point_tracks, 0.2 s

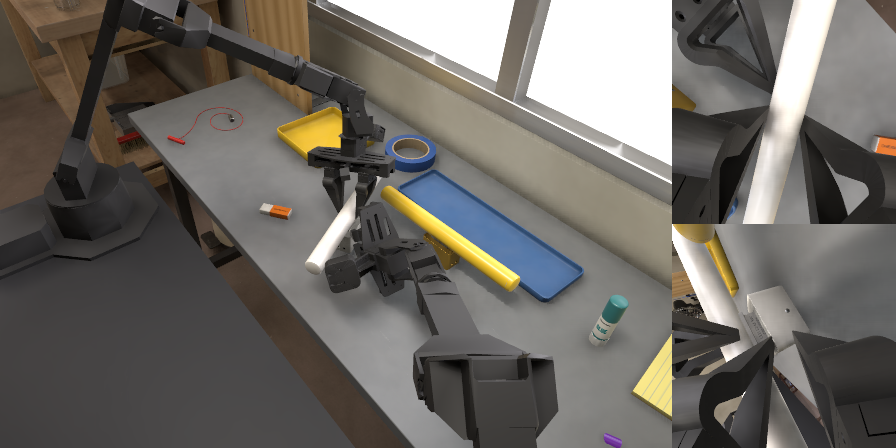R 34 30 912, -43 -12 90, 27 93 25, 19. L 24 -25 921, 0 90 43, -90 -18 39, 29. Camera 677, -1 -74 -68
0: (389.8, 250.8, 0.804)
1: (351.2, 229.5, 0.907)
2: (357.0, 249.7, 0.917)
10: (349.5, 143.7, 0.870)
11: (336.3, 206.6, 0.930)
12: (361.3, 211.3, 0.911)

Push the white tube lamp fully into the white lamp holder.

0: (389.7, 250.8, 0.804)
1: (351.2, 229.9, 0.907)
2: (356.9, 249.5, 0.916)
10: (348.0, 144.9, 0.871)
11: (338.6, 208.1, 0.930)
12: (358.3, 211.7, 0.915)
